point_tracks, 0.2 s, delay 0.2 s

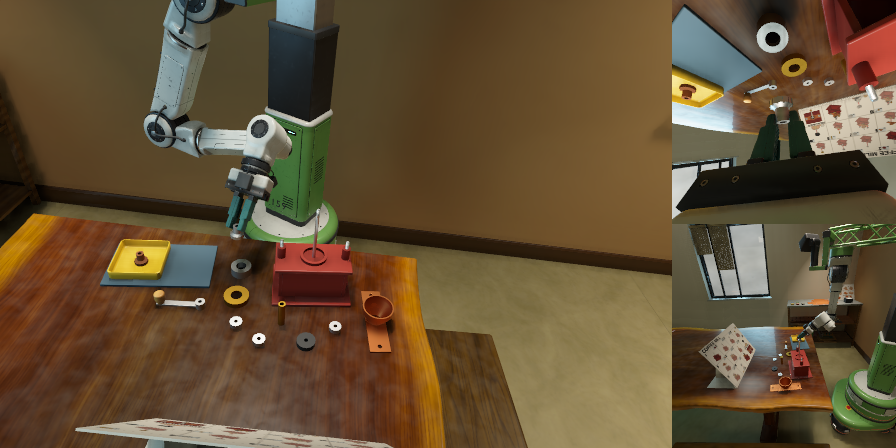R -229 1 1003, -29 95 -11, 95 27 -18, 17. Base. Camera 800, 11 -78 -61
0: (251.9, 174.7, 1.017)
1: (228.4, 221.5, 1.007)
2: (243.0, 225.8, 1.000)
base: (0.000, 0.000, 0.000)

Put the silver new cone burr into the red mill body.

0: (278.2, 155.2, 0.978)
1: (262.6, 206.5, 0.963)
2: (277.1, 208.6, 0.963)
